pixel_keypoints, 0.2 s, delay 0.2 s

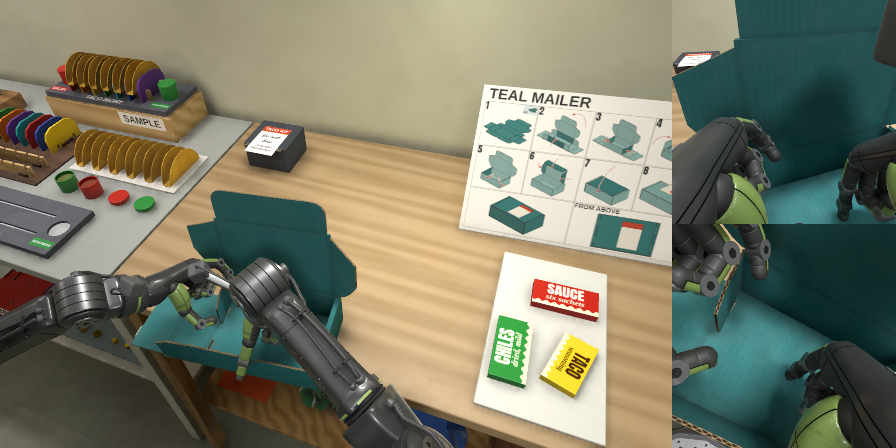R -133 215 804, -25 88 41, 28 -34 90, 68, tips 15 -13 123, 16 97 126, 6 44 74, -10 41 66, -22 39 59. L -196 135 820, 68 56 46, -26 78 -57, 41, tips 15 -9 116, 15 -87 117, 6 -44 75, -10 -40 66, -22 -39 59. Base. Camera 1580, -7 -72 -69

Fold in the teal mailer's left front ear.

R435611512409720506430680502t500501500i502495501m500500500r500500499l500500500 L276587485332662482349617474t499501500i500503500m500500500r499500500l500500500 B500500500
